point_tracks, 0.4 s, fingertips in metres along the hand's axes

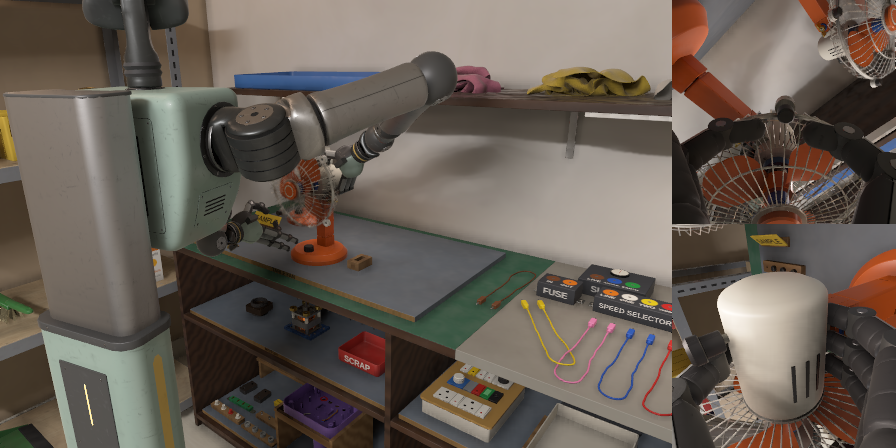R -29 -128 1495, -61 41 68, 49 87 -9, 67, tips 0 -47 144, 23 36 146, 0 37 146, -23 38 146. L -183 -21 1493, 57 -28 77, -60 -78 16, 27, tips 0 23 129, 23 -98 133, 0 -21 130, -23 -100 131. Base. Camera 1369, -2 -95 -31
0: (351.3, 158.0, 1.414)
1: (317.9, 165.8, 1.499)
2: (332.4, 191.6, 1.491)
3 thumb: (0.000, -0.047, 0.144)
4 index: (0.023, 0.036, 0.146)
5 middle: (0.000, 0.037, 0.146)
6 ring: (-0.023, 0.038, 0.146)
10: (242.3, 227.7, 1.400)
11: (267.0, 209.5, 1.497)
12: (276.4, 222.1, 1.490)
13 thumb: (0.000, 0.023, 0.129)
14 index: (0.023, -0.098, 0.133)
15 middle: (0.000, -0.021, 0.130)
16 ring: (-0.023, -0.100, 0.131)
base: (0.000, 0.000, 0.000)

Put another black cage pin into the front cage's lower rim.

0: (350.4, 159.9, 1.415)
1: (318.1, 170.3, 1.499)
2: (330.4, 191.5, 1.492)
3 thumb: (0.000, 0.001, 0.130)
4 index: (0.023, 0.012, 0.140)
5 middle: (0.000, 0.012, 0.141)
6 ring: (-0.023, 0.013, 0.140)
10: (237.7, 210.4, 1.418)
11: (263.0, 207.1, 1.527)
12: (269.6, 220.5, 1.510)
13 thumb: (0.000, 0.024, 0.129)
14 index: (0.023, -0.102, 0.129)
15 middle: (0.000, -0.022, 0.130)
16 ring: (-0.023, -0.103, 0.129)
